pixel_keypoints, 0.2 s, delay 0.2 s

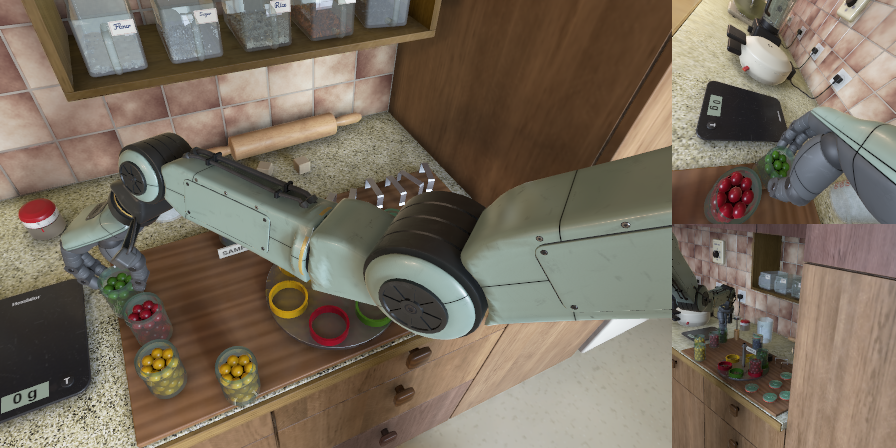R -340 85 683, -3 69 73, -98 -16 11, 47, tips 19 24 148, 31 90 150, 8 89 149, -14 49 77. Base. Camera 654, 4 -69 -73

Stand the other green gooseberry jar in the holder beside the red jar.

R249488479294574483264565480t502525495i498484497m499486497r500501495 B500500500
